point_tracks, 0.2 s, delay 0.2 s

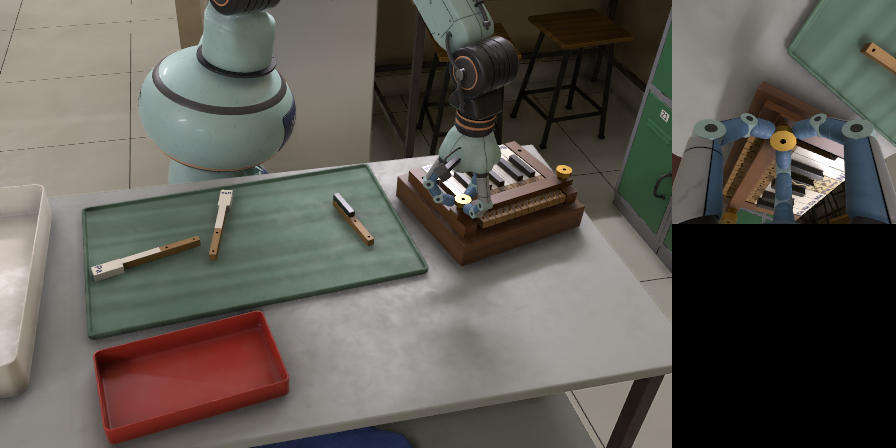R 208 -31 1201, -2 78 63, -40 -58 71, 22, tips 0 -19 132, 16 9 132, -17 9 132. Base. Camera 818, 1 -78 -63
0: (470.4, 142.9, 1.125)
1: (467.3, 211.7, 1.186)
2: (453.9, 197.5, 1.215)
3: (0.000, -0.019, 0.132)
4: (0.016, 0.009, 0.132)
5: (-0.017, 0.009, 0.132)
base: (0.000, 0.000, 0.000)

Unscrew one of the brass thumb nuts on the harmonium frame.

0: (470.4, 142.6, 1.125)
1: (466.4, 213.3, 1.181)
2: (455.0, 195.4, 1.219)
3: (0.000, -0.024, 0.133)
4: (0.019, 0.011, 0.132)
5: (-0.019, 0.011, 0.132)
